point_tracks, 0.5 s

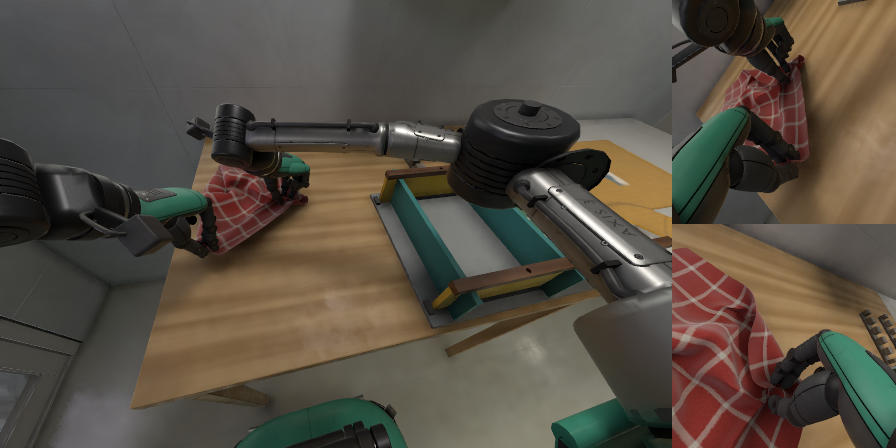R -117 -67 515, -8 64 77, 45 -67 59, 12, tips 15 30 125, 24 56 126, 6 59 125, -10 41 66, -21 39 59. L -215 35 368, -7 65 75, -30 71 -64, 0, tips 15 -37 126, 25 -51 126, 6 -52 126, -10 -43 56, -22 -42 51. Base. Head -14 33. Camera 1152, 7 -65 -76
0: (277.7, 146.9, 0.423)
1: (279.8, 197.9, 0.506)
2: (288.0, 189.6, 0.525)
3: (0.015, 0.030, 0.125)
4: (0.024, 0.056, 0.126)
5: (0.006, 0.059, 0.125)
6: (-0.010, 0.041, 0.066)
7: (-0.021, 0.039, 0.059)
10: (168.5, 188.1, 0.278)
11: (200.2, 249.1, 0.362)
12: (208.4, 239.8, 0.375)
13: (0.015, -0.037, 0.126)
14: (0.025, -0.051, 0.126)
15: (0.006, -0.052, 0.126)
16: (-0.010, -0.043, 0.056)
17: (-0.022, -0.042, 0.051)
base: (0.000, 0.000, 0.000)
head: (-0.240, 0.580)

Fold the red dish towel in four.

0: (281.0, 146.9, 0.431)
1: (284.2, 195.5, 0.518)
2: (289.2, 190.5, 0.530)
3: (0.015, 0.033, 0.125)
4: (0.024, 0.048, 0.125)
5: (0.006, 0.049, 0.125)
7: (-0.022, 0.040, 0.059)
10: (168.9, 188.0, 0.278)
11: (200.2, 249.1, 0.362)
12: (208.7, 239.5, 0.375)
13: (0.017, -0.055, 0.120)
14: (0.022, -0.043, 0.123)
15: (0.006, -0.045, 0.123)
16: (-0.011, -0.044, 0.056)
17: (-0.021, -0.042, 0.051)
head: (-0.238, 0.580)
